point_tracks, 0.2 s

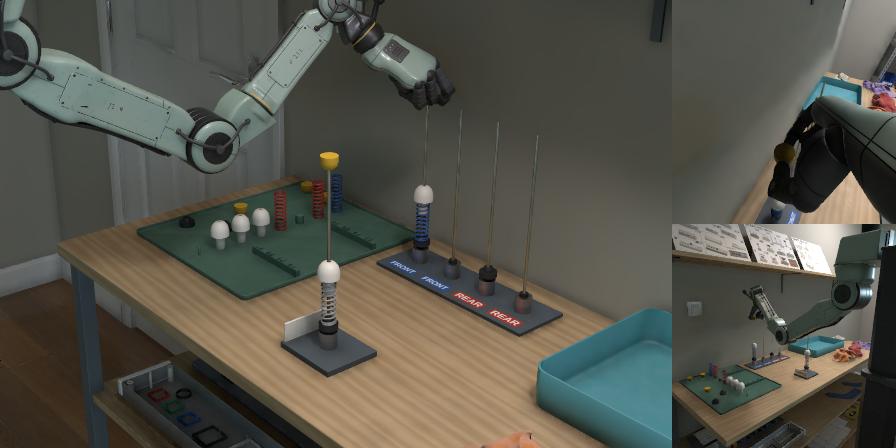R 174 -229 2031, 32 64 69, 75 27 -60, 11, tips 22 35 128, 24 77 130, 8 54 75, -13 51 67. Base. Camera 947, 1 -92 -40
0: (409.9, 54.2, 1.948)
1: (420.6, 100.3, 2.040)
2: (433.9, 103.6, 2.022)
3: (0.022, 0.035, 0.128)
4: (0.024, 0.077, 0.130)
5: (0.008, 0.054, 0.075)
6: (-0.013, 0.051, 0.067)
base: (0.000, 0.000, 0.000)

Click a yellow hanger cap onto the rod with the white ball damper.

0: (409.8, 49.6, 1.944)
1: (422.9, 96.5, 2.033)
2: (431.5, 98.6, 2.021)
3: (0.025, 0.051, 0.121)
4: (0.027, 0.059, 0.122)
